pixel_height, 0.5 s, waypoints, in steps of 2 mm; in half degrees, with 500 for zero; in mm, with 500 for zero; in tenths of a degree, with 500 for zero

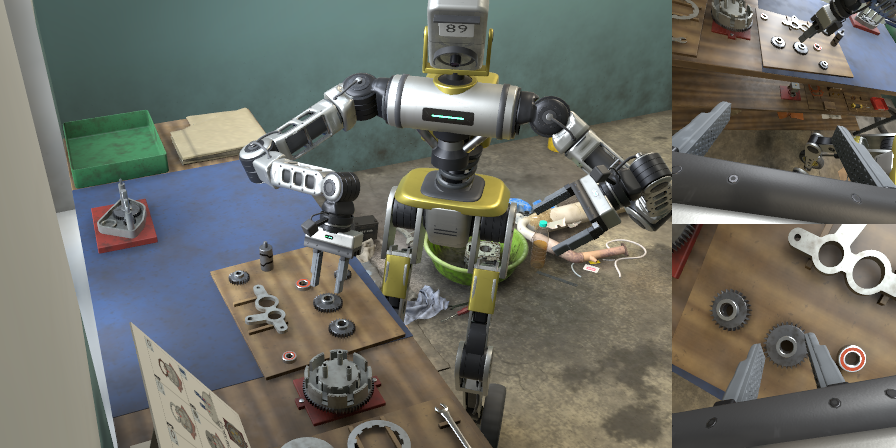R -33 946 1278, -15 94 -30, -89 0 45, 45. L 404 794 1244, -82 57 1, -10 -16 98, 110. Base. Camera 1864, -1 53 85, 100 2 0

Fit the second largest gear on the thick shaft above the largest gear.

R327295443499500500500 L549227535 B500500500
